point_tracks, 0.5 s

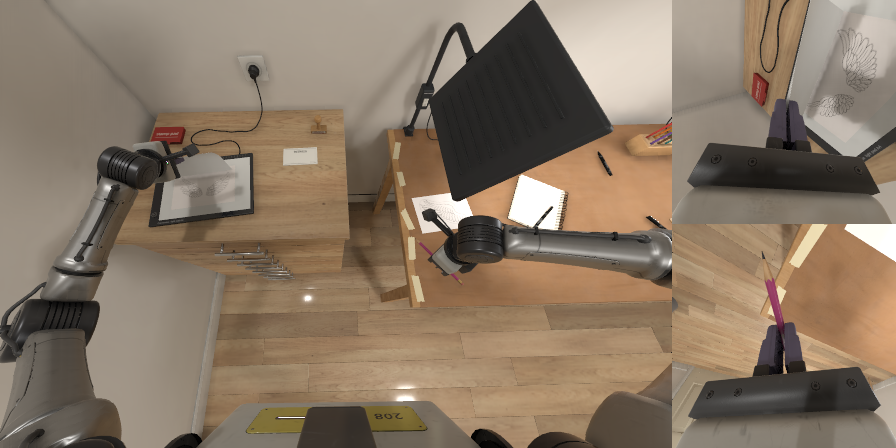R 269 93 582, 0 36 93, 76 -61 23, 7. L -458 -187 636, -11 -40 91, 11 91 41, 2. Base. Camera 782, 0 -36 -93
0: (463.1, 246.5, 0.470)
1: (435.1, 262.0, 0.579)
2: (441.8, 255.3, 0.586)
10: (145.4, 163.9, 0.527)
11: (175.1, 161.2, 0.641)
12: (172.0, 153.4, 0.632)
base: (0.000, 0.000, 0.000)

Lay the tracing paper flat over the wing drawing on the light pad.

0: (463.1, 246.5, 0.470)
1: (435.9, 261.2, 0.580)
2: (441.1, 256.1, 0.585)
10: (158.7, 177.0, 0.563)
11: (184.2, 172.0, 0.676)
12: (181.7, 165.3, 0.668)
